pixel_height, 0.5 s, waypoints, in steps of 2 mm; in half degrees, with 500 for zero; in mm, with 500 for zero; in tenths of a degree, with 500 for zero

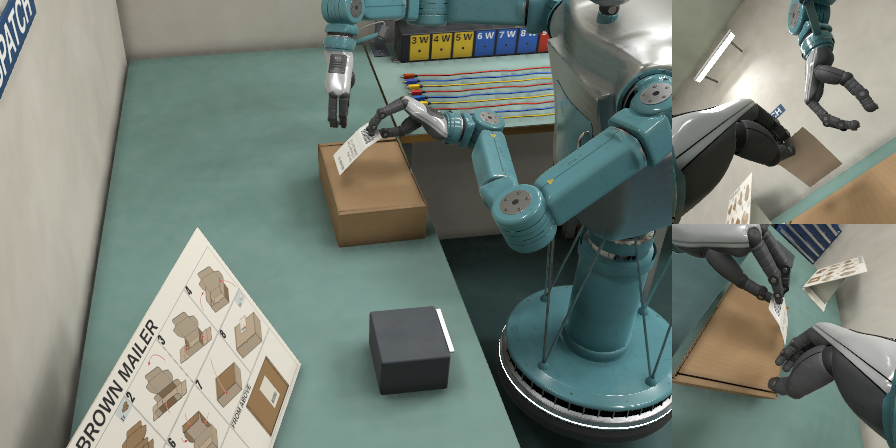R 5 833 1513, 3 99 14, -21 14 -97, 21, tips 15 29 124, 21 65 126, 4 65 125. L 68 811 1410, -90 42 -14, 41 91 7, 0, tips 15 -43 123, 21 -54 125, 4 -54 125. Base. Camera 1753, -1 59 81, 100 1 0

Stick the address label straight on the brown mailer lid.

R342116460500500500499t500500500i500500500m499500500 L376144447500500500500t501490496i500507497m500504498
